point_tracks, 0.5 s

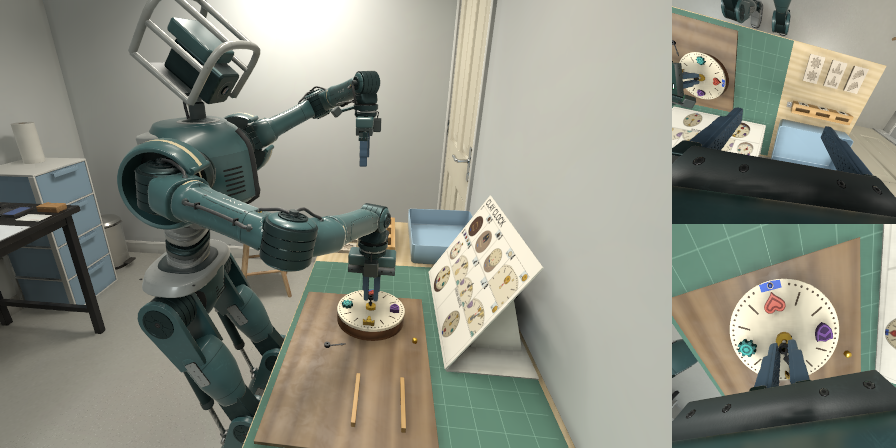R 88 178 961, 0 92 39, 99 6 -16, 13. L 85 -197 1141, 0 92 38, 13 -38 91, 110. Base. Camera 1420, -1 -92 -39
0: (371.6, 251.3, 0.914)
1: (363.5, 293.4, 0.964)
2: (376.6, 294.6, 0.959)
10: (364.7, 114.9, 1.095)
11: (365.1, 152.0, 1.200)
12: (362.2, 161.8, 1.081)
base: (0.000, 0.000, 0.000)

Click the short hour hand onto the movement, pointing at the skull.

0: (371.4, 256.4, 0.920)
1: (365.9, 298.3, 0.968)
2: (373.9, 299.1, 0.965)
10: (364.8, 114.8, 1.095)
11: (365.2, 151.9, 1.200)
12: (362.3, 161.7, 1.081)
